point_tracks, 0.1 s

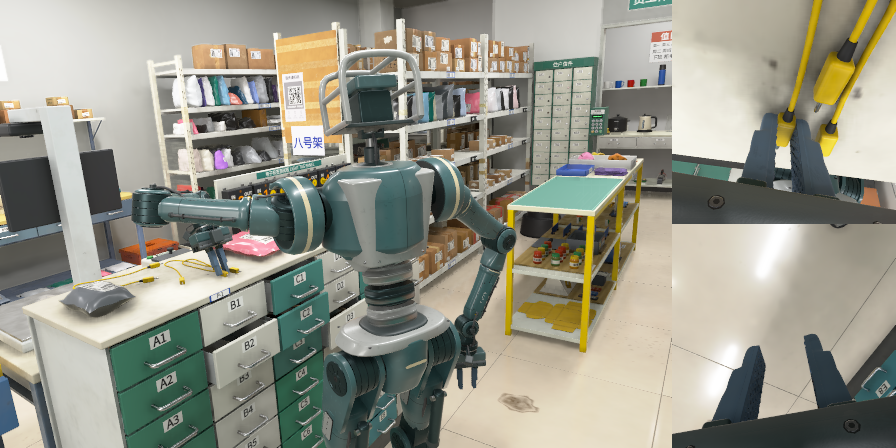R 433 528 1639, 7 97 24, -100 8 -4, 34. L -328 134 1432, 35 94 -5, 68 -22 70, 13. Base. Camera 1515, -6 -97 -24
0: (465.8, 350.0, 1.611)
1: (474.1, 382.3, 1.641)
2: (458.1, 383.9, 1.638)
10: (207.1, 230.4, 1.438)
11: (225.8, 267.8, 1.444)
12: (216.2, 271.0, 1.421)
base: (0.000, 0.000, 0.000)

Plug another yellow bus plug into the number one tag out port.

10: (206.1, 227.0, 1.437)
11: (223.1, 265.0, 1.438)
12: (217.2, 267.0, 1.424)
